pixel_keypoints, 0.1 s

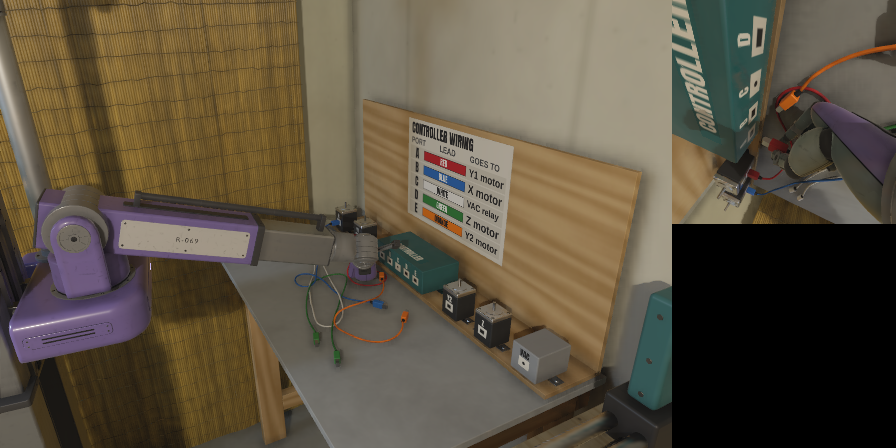R 90 98 1463, -2 -34 94, 8 94 34, 0, tips 17 39 122, 16 63 122, 7 33 70, -8 29 64, -17 31 56. Base. Camera 716, -4 -92 -39

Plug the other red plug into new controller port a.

R535576503531543503532553503t501508497i501491498m500500500r500500498l500500501 B500500500
